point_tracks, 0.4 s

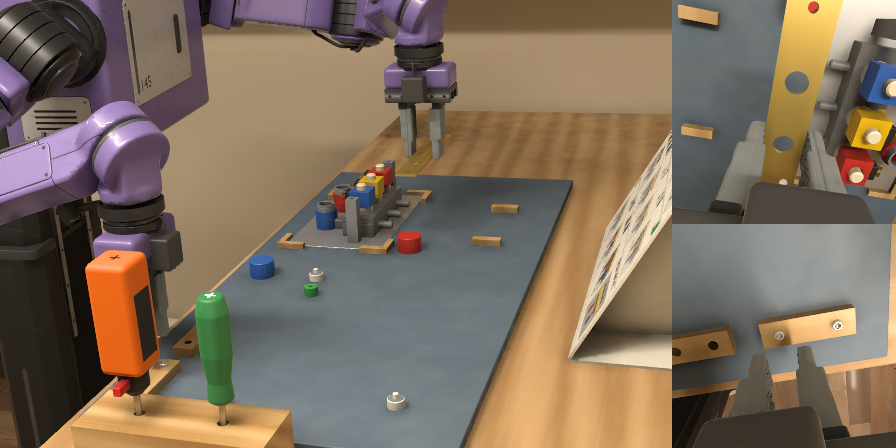R -205 116 1176, 7 94 34, -32 34 -88, 22. L 128 -110 1558, 8 94 33, -94 -4 33, 30. Base. Camera 558, -7 -94 -34
0: (133.4, 226.5, 1.136)
1: (156.5, 321.4, 1.195)
2: (138.3, 337.7, 1.158)
10: (418.8, 65.6, 1.518)
11: (406.7, 147.2, 1.566)
12: (439.9, 147.7, 1.550)
base: (0.000, 0.000, 0.000)

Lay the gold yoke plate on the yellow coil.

0: (133.2, 226.6, 1.136)
1: (156.3, 321.5, 1.195)
2: (138.1, 337.7, 1.158)
10: (365.6, 76.6, 1.550)
11: (363.5, 156.2, 1.594)
12: (376.4, 156.7, 1.587)
